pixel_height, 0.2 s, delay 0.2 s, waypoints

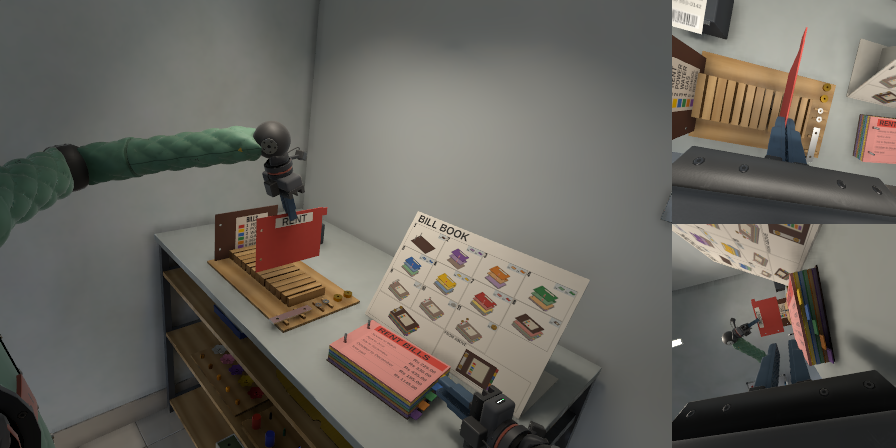R 255 529 597, -51 6 86, 4 100 -5, 14. L -78 384 1028, 26 95 19, 65 -3 -76, 1. Base. Camera 605, 4 36 93, 99 -10 0

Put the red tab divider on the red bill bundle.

R451370123501500500501 L292193277501500501499 B500499500
